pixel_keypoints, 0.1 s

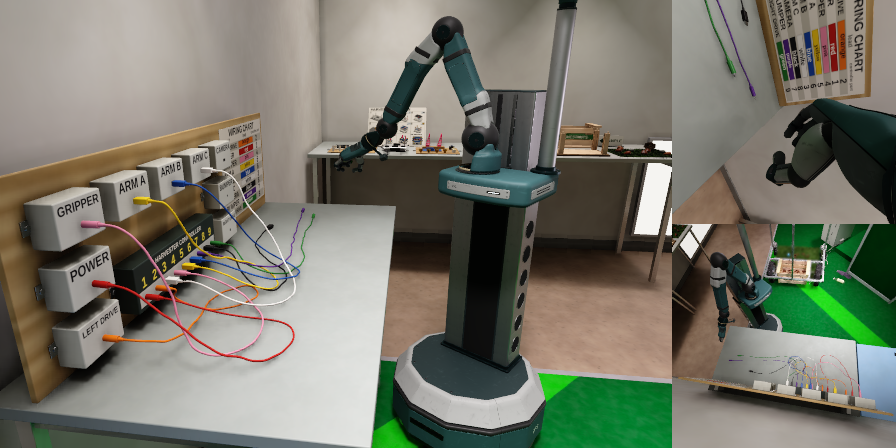R 46 -198 1745, -10 63 77, -99 -3 -10, 15, tips 17 26 107, 17 68 108, 6 43 74. Base. Camera 491, -1 -95 -31

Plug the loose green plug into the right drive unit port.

R514385499516421499504421499t500500500i500500500m500500501 B533500495
